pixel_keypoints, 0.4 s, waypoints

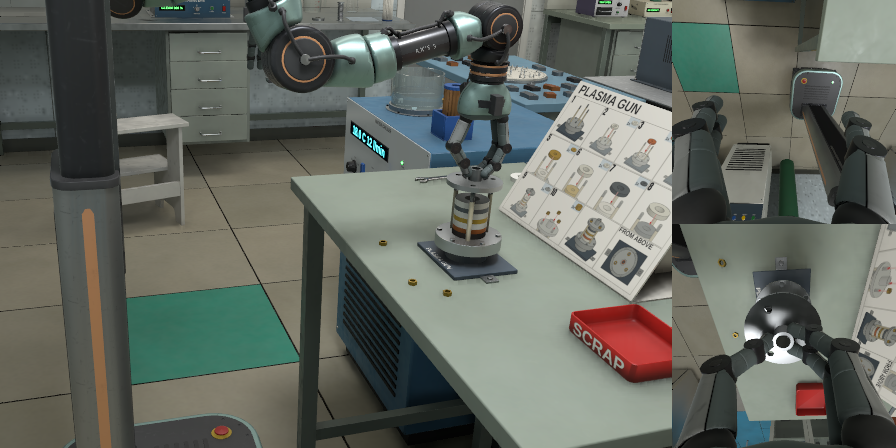R 235 -93 1300, -4 93 37, 95 -8 31, 11, tips 0 -18 144, 12 12 146, -12 9 146. L -163 -343 1725, -5 93 37, 30 37 -88, 126, tips 0 75 145, 12 -74 147, -12 -74 147. Base. Camera 554, 4 -93 -37

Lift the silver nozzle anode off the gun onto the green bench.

R691348399675464403686462401t500523489i500481491m500482491 L427185500 B500500500
